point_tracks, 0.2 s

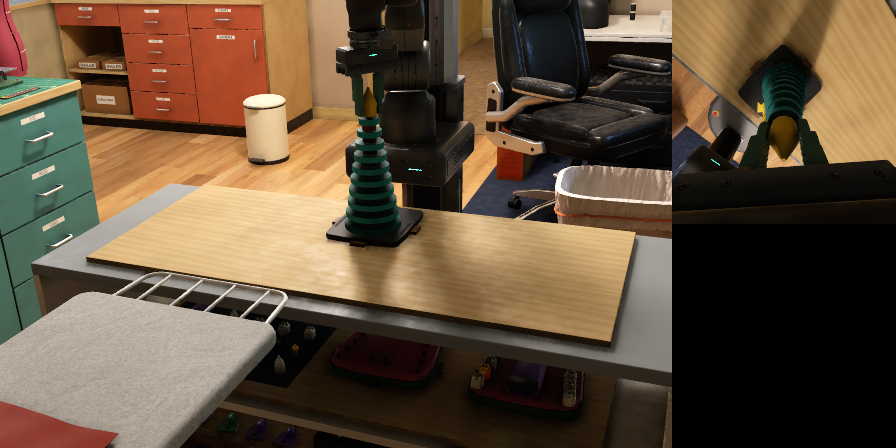R 64 -224 1560, 5 92 38, -89 22 -40, 30. Base. Camera 662, -5 -92 -38
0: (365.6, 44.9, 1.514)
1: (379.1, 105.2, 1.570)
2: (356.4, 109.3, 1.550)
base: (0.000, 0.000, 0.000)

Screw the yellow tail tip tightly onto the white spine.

0: (365.7, 45.1, 1.514)
1: (383.7, 105.7, 1.566)
2: (352.2, 109.2, 1.554)
